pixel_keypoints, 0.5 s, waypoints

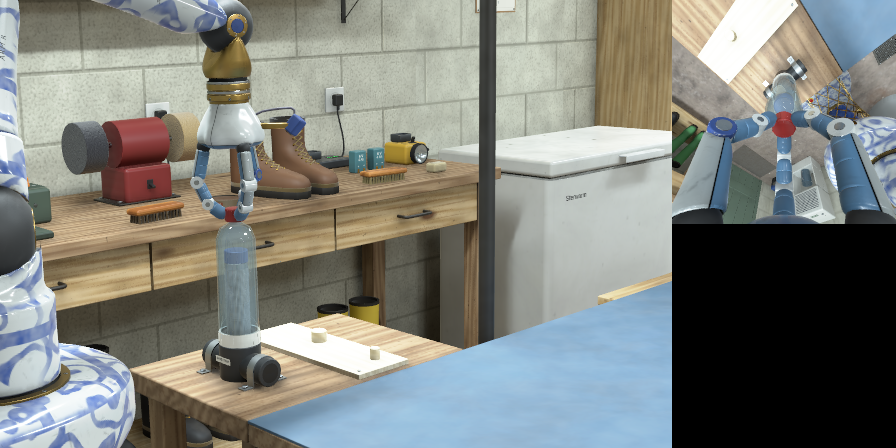R -141 -20 1517, 3 98 20, -49 19 -85, 20, tips 0 -18 145, 15 9 145, -15 9 145. Base. Camera 515, -2 -98 -19

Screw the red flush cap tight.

R393347500410473498385479501t500497500i502501501m499501500 B500500500
